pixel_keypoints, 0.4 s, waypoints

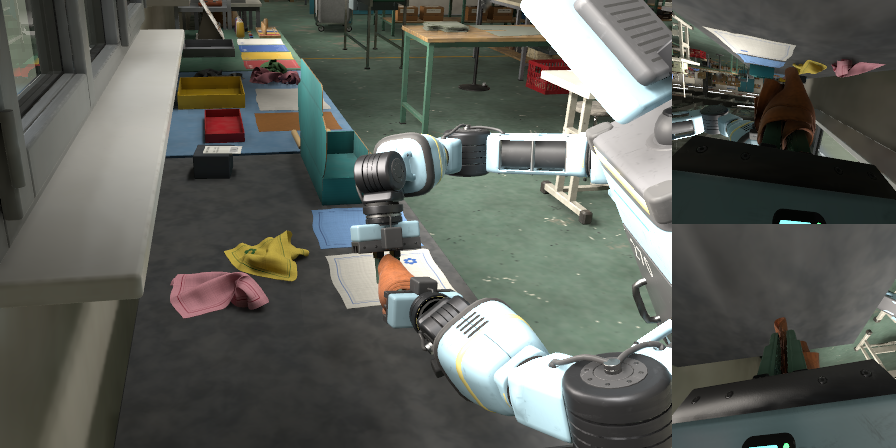R 93 119 1185, 8 100 0, 97 -8 25, 10. L 107 114 1135, -26 -14 96, -97 0 -26, 9. Base. Camera 710, 2 -92 -40

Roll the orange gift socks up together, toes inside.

R547498500546603501560600500 L592632494555602494574604495 B500500500
